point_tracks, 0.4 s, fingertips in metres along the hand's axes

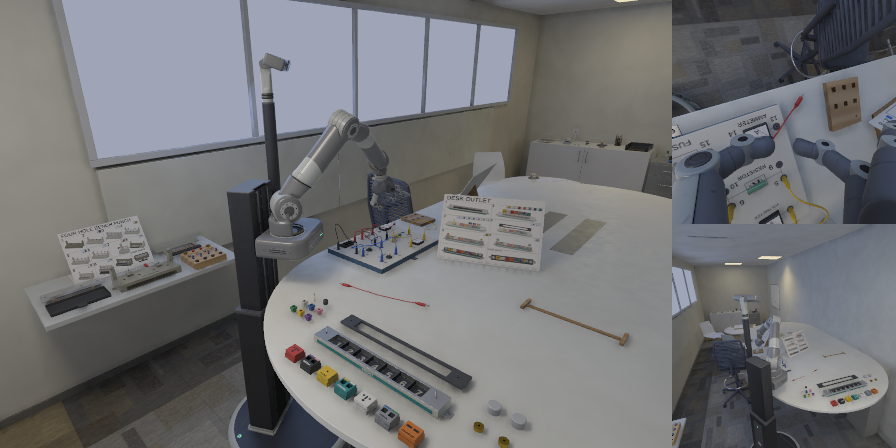R 261 -99 2109, 22 74 64, 85 -47 25, 21, tips 0 -23 158, 30 124 158, 0 21 160, -30 124 158. Base. Camera 798, -2 -94 -35
0: (381.9, 185.6, 2.033)
1: (382.0, 205.8, 2.104)
2: (388.4, 202.2, 2.114)
3 thumb: (0.000, -0.023, 0.158)
4 index: (0.030, 0.124, 0.158)
5 middle: (0.000, 0.021, 0.160)
6 ring: (-0.030, 0.124, 0.158)
base: (0.000, 0.000, 0.000)

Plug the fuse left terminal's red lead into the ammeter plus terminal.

0: (383.9, 190.3, 2.051)
1: (384.7, 207.8, 2.137)
2: (392.2, 205.6, 2.132)
3 thumb: (0.000, -0.024, 0.159)
4 index: (0.030, 0.124, 0.156)
6 ring: (-0.030, 0.125, 0.157)
